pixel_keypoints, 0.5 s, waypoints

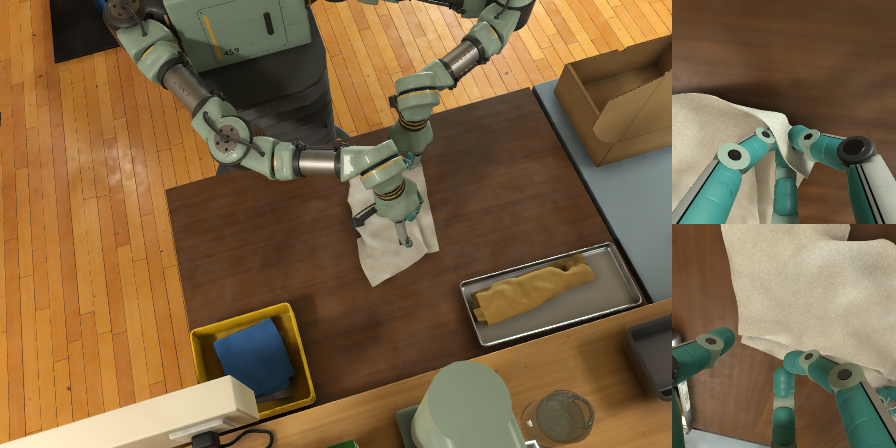R 146 -11 1169, 31 38 87, -3 -91 41, 30, tips 0 -53 146, 8 4 147, -7 4 147. L 161 -142 1283, 2 47 88, 63 -69 35, 0, tips 0 13 147, 5 -2 149, -5 -1 148. Base. Camera 1953, -7 -41 -91

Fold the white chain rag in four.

R554464522566512522564485520t500500500i500500500m501500500 L574358500575395505562417495t500476486i467518471m533517473 B500500500
